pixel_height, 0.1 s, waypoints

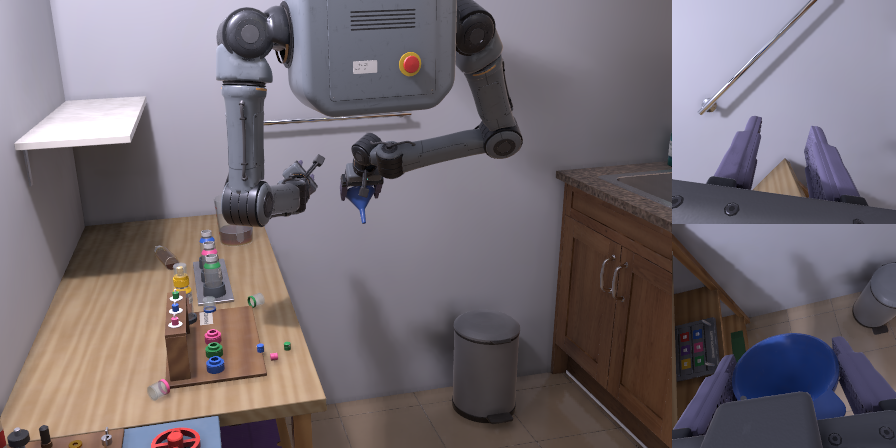R 52 544 1930, -10 76 64, 99 0 16, 88. L -109 477 1948, 6 -1 100, 60 80 -3, 42. Base. Camera 717, -1 31 95, 100 3 0

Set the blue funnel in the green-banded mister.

R359192174500500500497 L303171240500500500500 B537413509
